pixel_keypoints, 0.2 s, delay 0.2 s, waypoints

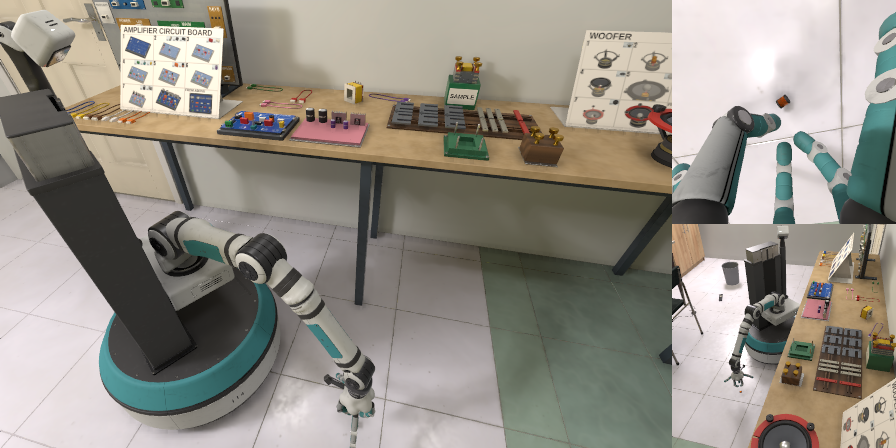R 64 593 1052, 0 77 63, 98 -11 13, 23, tips 0 -19 146, 113 -37 129, 11 15 147, -11 16 147, -112 -37 130. Base. Camera 1239, -1 -78 -63

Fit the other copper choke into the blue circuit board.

R520753506511780505526775506t500500500i500500500m500500500r500500500l500500500 B500501500
